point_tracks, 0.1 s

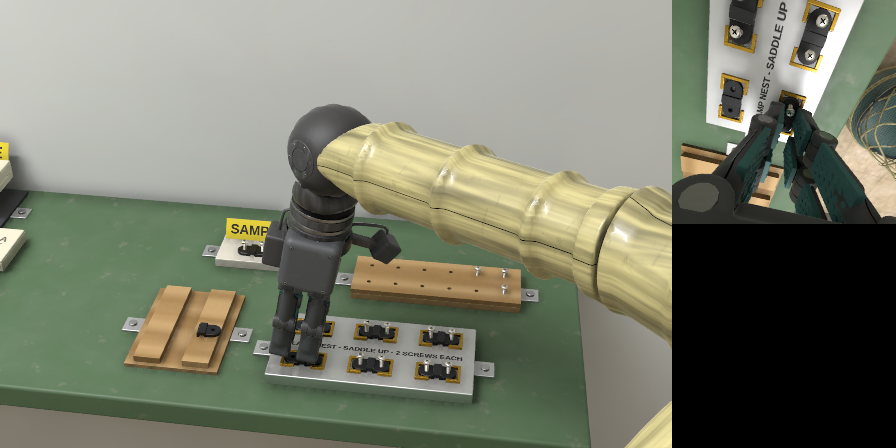R -41 120 1088, -17 82 55, -16 53 -83, 12. Camera 1533, 0 -84 -54
0: (314.2, 244.8, 1.022)
1: (299.1, 326.6, 1.102)
2: (293.4, 345.5, 1.075)

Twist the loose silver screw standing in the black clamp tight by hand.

0: (313.9, 243.4, 1.024)
1: (292.5, 330.9, 1.095)
2: (300.0, 349.5, 1.069)
